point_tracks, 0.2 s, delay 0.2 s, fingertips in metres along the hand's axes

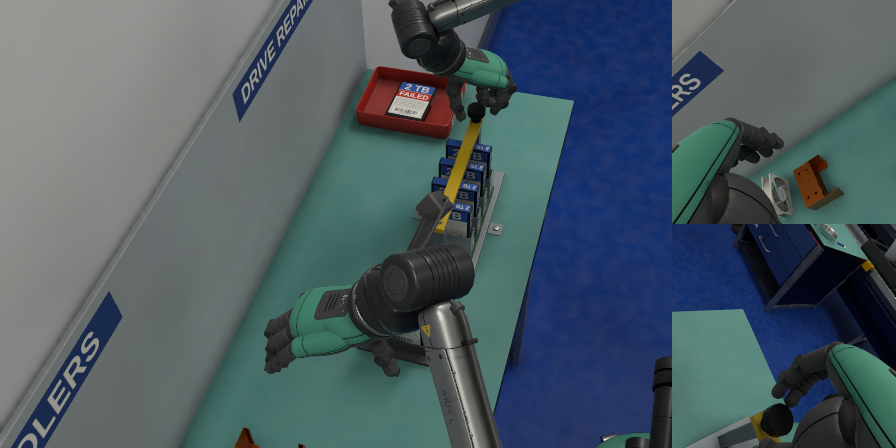R 219 -179 1303, 11 64 76, 94 -31 13, 36, tips 15 20 125, 24 71 125, 6 72 126, -10 41 59, -21 40 54. L 2 139 898, 9 64 76, 94 19 -27, 96, tips 15 12 123, 21 -106 124, 4 -106 125, -13 -107 122, -28 -104 102. Camera 1044, -9 -64 -76
0: (478.1, 44.7, 1.212)
1: (459.7, 112.4, 1.299)
2: (493.0, 101.8, 1.307)
3 thumb: (0.015, 0.020, 0.125)
4 index: (0.024, 0.071, 0.125)
5 middle: (0.006, 0.072, 0.126)
6 ring: (-0.010, 0.041, 0.059)
7 little: (-0.021, 0.040, 0.054)
10: (324.8, 287.6, 0.807)
11: (388.8, 366.2, 0.882)
12: (286.0, 341.3, 0.914)
13 thumb: (0.015, 0.012, 0.123)
14 index: (0.021, -0.106, 0.124)
15 middle: (0.004, -0.106, 0.125)
16 ring: (-0.013, -0.107, 0.122)
17 little: (-0.028, -0.104, 0.102)

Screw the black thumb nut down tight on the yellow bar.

0: (478.1, 44.8, 1.212)
1: (460.0, 113.2, 1.298)
2: (492.5, 101.2, 1.308)
3 thumb: (0.015, 0.021, 0.124)
4 index: (0.024, 0.072, 0.125)
6 ring: (-0.010, 0.041, 0.065)
7 little: (-0.022, 0.040, 0.057)
10: (324.8, 287.8, 0.806)
11: (388.8, 366.4, 0.882)
12: (286.0, 341.4, 0.913)
